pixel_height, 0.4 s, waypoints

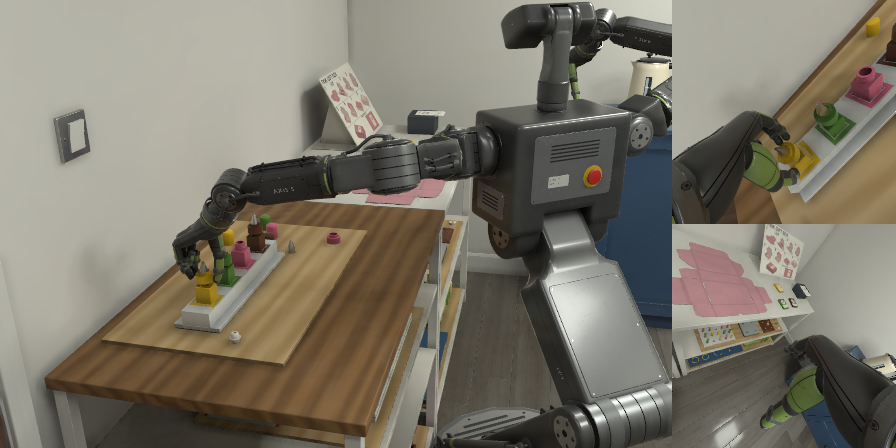R 613 393 1925, 0 100 0, -34 0 94, 96, tips 15 -12 123, 21 106 124, 4 106 125, -13 107 122, -28 104 102. L -281 597 1272, 0 100 0, 86 0 -51, 45, tips 15 -17 124, 24 -77 126, 7 -77 125, -10 -40 63, -22 -40 58. Base. Camera 707, -1 36 93, 100 3 0

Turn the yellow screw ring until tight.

R562095313500500500500 L204273110501452500501t500500500i500500500m500500500r500500503l500500501 B500500500
